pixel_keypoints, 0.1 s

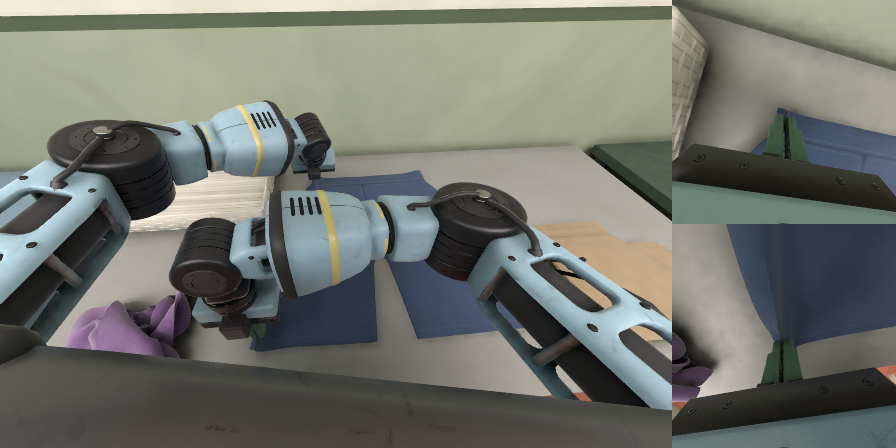R -142 191 404, 2 73 68, 100 -7 5, 2. L -63 -147 676, -4 17 98, 100 -8 6, 4. Base. Head 5 52. Camera 478, 0 -62 -79

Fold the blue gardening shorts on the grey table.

R407593447422651456432649455 L479391479483420483477420483 B500500500
